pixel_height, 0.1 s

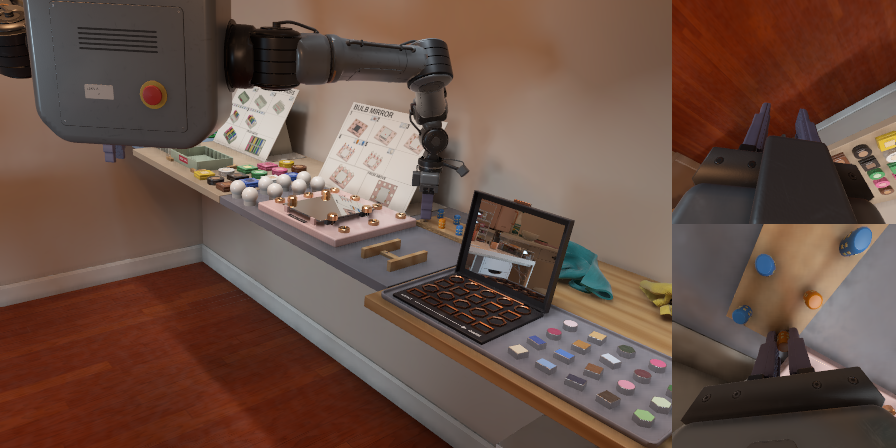R 272 506 1548, 1 100 0, -15 1 -99, 17. L -597 402 1619, 0 100 0, 18 0 98, 38. Base. Camera 543, 2 33 94, 100 -5 0

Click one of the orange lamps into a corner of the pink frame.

R421201067500500500484 L114155141 B500500500
